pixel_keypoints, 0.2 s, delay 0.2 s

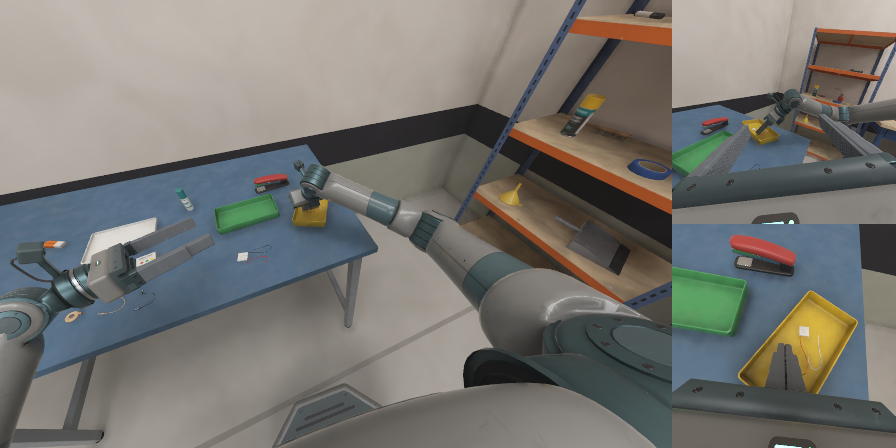R -118 -65 859, -24 21 95, 89 -33 30, 1. L -297 16 477, 70 -47 54, 69 25 -68, 128. Camera 1463, 0 -68 -73

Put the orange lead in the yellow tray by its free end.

R473458501465475499473472503 L294558500371526500352497500
